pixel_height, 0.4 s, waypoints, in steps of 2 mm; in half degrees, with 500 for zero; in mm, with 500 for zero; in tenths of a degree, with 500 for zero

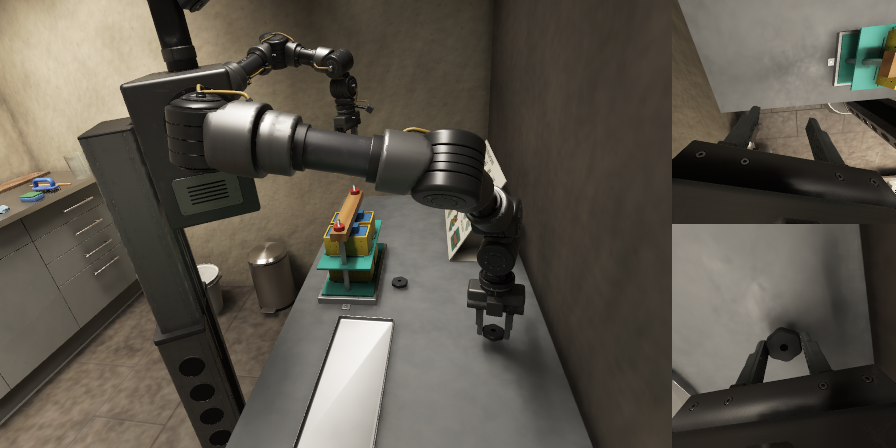R 274 639 668, 0 100 0, 92 0 -38, 45. L 4 373 1362, 0 100 0, -51 0 -86, 65. Base. Camera 1486, -6 44 90, 99 13 0

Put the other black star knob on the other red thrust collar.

R475300457500442501489 L360164537500466500500 B500500500
